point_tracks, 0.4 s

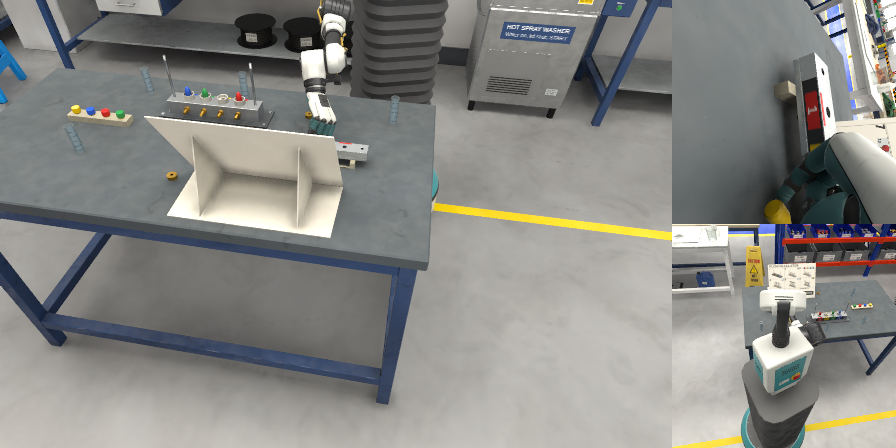R -60 -247 1362, -36 82 44, 63 56 -54, 15, tips 15 26 124, 16 68 125, 6 43 74, -10 40 66, -21 39 59. Base. Camera 1663, 1 -70 -71
0: (329.1, 102.6, 1.310)
1: (311.5, 137.7, 1.372)
2: (318.6, 143.1, 1.353)
3: (0.015, 0.026, 0.124)
4: (0.016, 0.068, 0.125)
5: (0.006, 0.043, 0.074)
6: (-0.010, 0.040, 0.066)
7: (-0.021, 0.039, 0.059)
base: (0.000, 0.000, 0.000)

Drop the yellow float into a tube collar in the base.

0: (329.6, 103.0, 1.307)
1: (312.8, 138.6, 1.368)
2: (318.2, 142.8, 1.354)
3: (0.015, 0.031, 0.123)
4: (0.016, 0.062, 0.124)
5: (0.006, 0.043, 0.070)
6: (-0.010, 0.040, 0.062)
7: (-0.021, 0.039, 0.056)
